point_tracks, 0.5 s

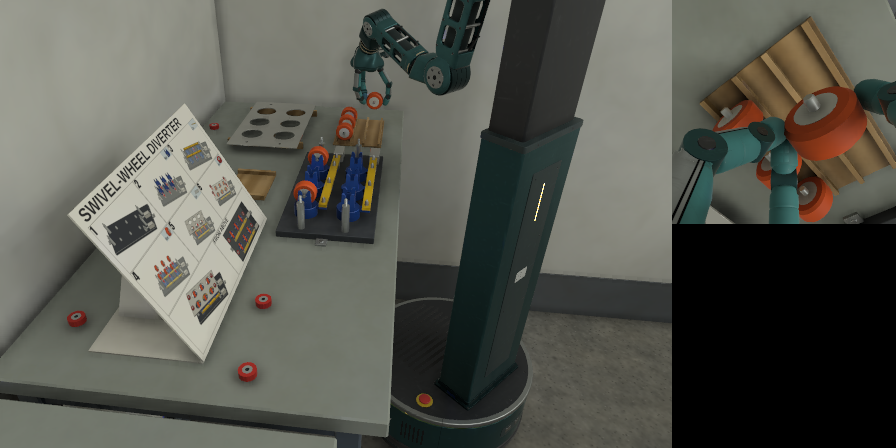R 90 -381 1579, -1 84 55, 28 53 -80, 33, tips 0 -6 152, 51 29 153, -8 5 153. Base. Camera 632, 1 -84 -55
0: (366.4, 57.7, 1.513)
1: (361.9, 94.7, 1.600)
2: (367.7, 100.6, 1.558)
3: (0.000, -0.006, 0.152)
4: (0.051, 0.029, 0.153)
5: (-0.008, 0.005, 0.153)
base: (0.000, 0.000, 0.000)

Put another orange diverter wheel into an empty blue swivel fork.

0: (351.7, 51.1, 1.413)
1: (349.4, 90.5, 1.500)
2: (346.8, 95.5, 1.470)
3: (0.000, -0.001, 0.149)
4: (0.044, 0.025, 0.153)
5: (-0.006, 0.003, 0.151)
